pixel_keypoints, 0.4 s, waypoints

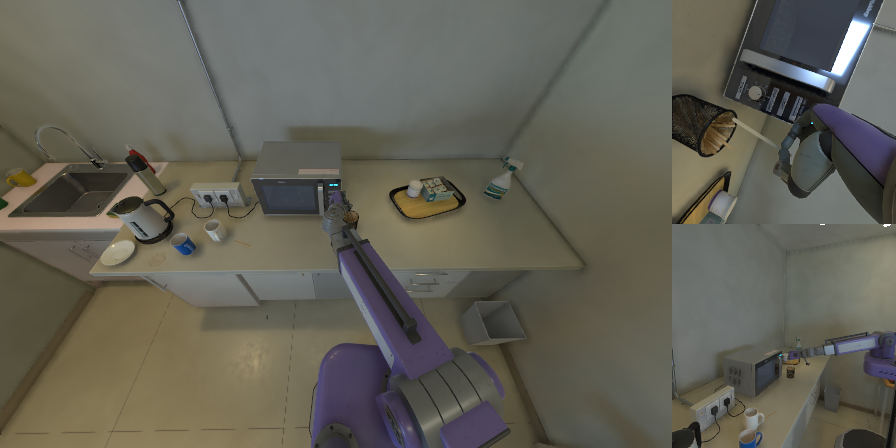R 56 -96 971, 72 -17 68, -62 -60 51, 0, tips 17 39 104, 20 51 102, 7 33 74, -8 30 67, -17 31 60. Base. Camera 879, 0 -62 -78

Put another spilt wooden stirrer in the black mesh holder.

R500475556520468542517464541t500505497i500498498m500500500r500500499l501499502 B500500500
